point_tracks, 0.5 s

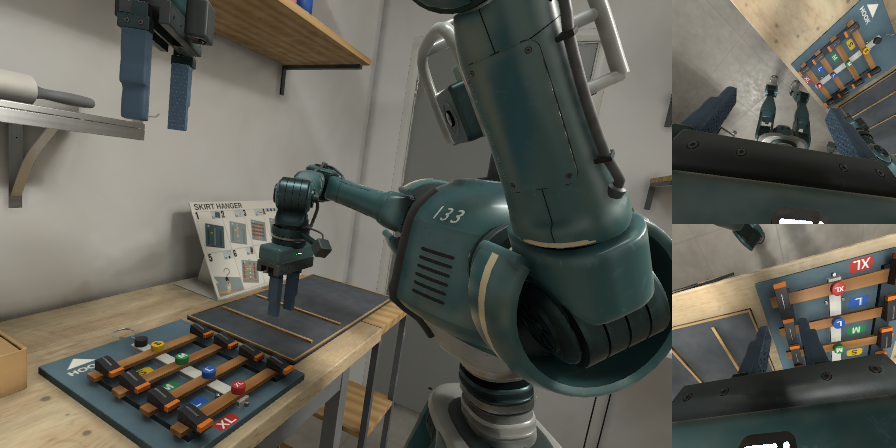R -102 153 724, -13 98 15, -49 6 -87, 35. L -183 -114 402, -13 98 15, -9 -16 98, 110. Base. Camera 425, 13 -98 -15
0: (287.9, 242.7, 0.706)
1: (289.3, 301.7, 0.747)
2: (271.2, 309.0, 0.700)
10: (166.0, -11.1, 0.384)
11: (178.1, 119.4, 0.466)
12: (132.0, 103.9, 0.338)
base: (0.000, 0.000, 0.000)

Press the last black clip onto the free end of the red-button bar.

0: (288.6, 233.4, 0.703)
1: (290.3, 293.1, 0.745)
2: (272.2, 299.9, 0.697)
10: (165.9, -10.8, 0.384)
11: (177.9, 119.6, 0.466)
12: (131.9, 104.2, 0.338)
